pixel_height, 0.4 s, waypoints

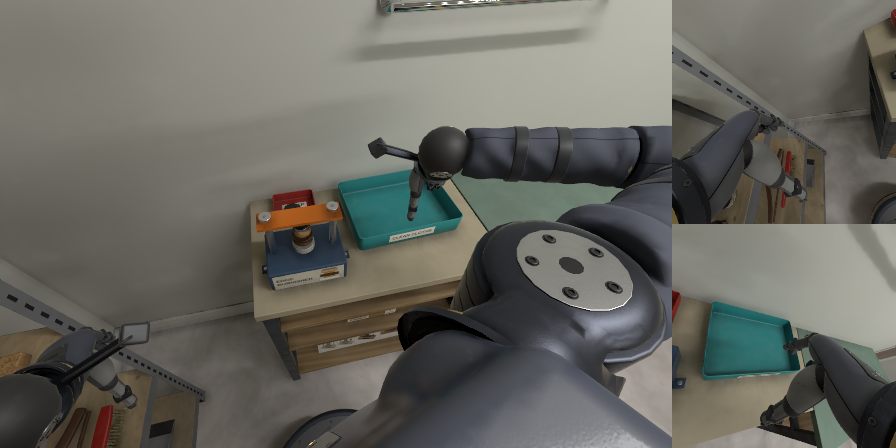R 177 453 458, 0 100 0, 30 0 95, 96, tips 15 -12 123, 24 106 124, 7 106 125, -10 40 66, -22 39 60. L -341 485 112, 0 100 0, 68 0 -73, 96, tips 15 12 123, 21 -106 124, 4 -106 125, -13 -107 122, -28 -104 102. Base. Head -43 50. Camera 686, 0 77 64, 100 0 0

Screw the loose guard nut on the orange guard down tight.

done
